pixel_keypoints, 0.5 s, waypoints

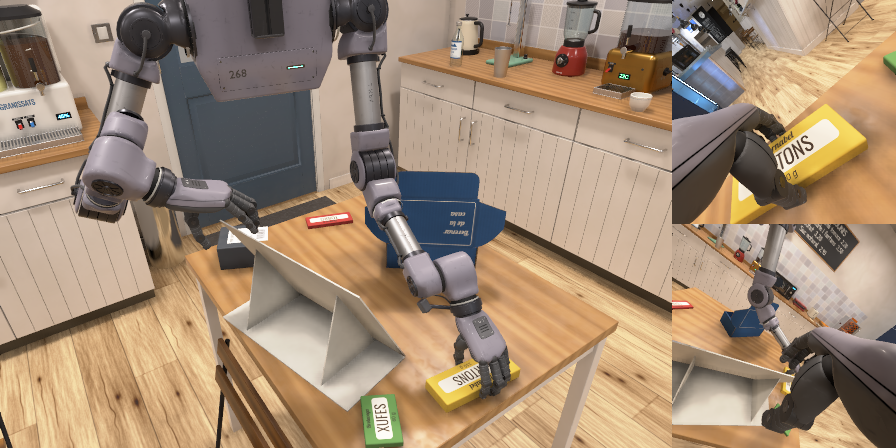R -194 14 868, 27 77 58, 87 -45 19, 70, tips 15 5 124, 24 89 125, 5 89 125, -15 89 122, -37 88 109. L 282 315 998, 4 86 51, -45 -44 78, 69, tips 15 -4 124, 24 -88 125, 5 -88 125, -14 -87 122, -36 -87 110. Base. Camera 810, -4 -86 -51

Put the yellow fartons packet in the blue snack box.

R362428500371526501413494499t500501500i500500500m500499500r500500500l500500500 L643654478625703473649739485t501480499i499510500m500507500r500501500l500499500 B500500500
